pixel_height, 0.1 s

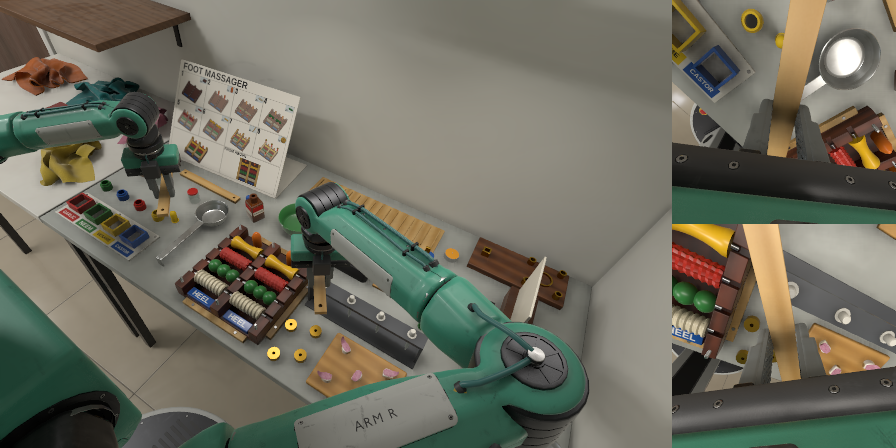R 6 643 445, 0 100 0, 100 0 7, 23. L -377 631 677, 0 100 1, 97 0 22, 23. Base. Camera 780, 5 73 69, 100 -6 0

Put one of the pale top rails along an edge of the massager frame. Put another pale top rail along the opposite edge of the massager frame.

R291283131499542501477 L173207148499534499478 B500500500
